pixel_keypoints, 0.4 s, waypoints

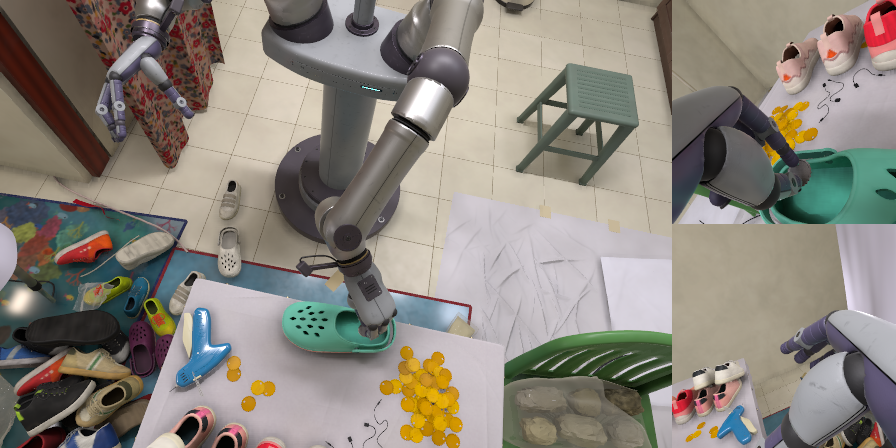R -328 -185 746, 36 91 22, -74 42 -52, 106, tips 16 -12 136, 28 115 137, 6 116 138, -18 116 134. L 65 207 837, 6 59 81, -53 -66 52, 0, tips 16 -40 137, 23 -63 138, 6 -32 81, -11 -28 71. Camera 1571, 7 -43 -90

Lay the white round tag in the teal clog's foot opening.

R288248500 L529619543526650538532662538t502488496i499510495m500500498r500500500
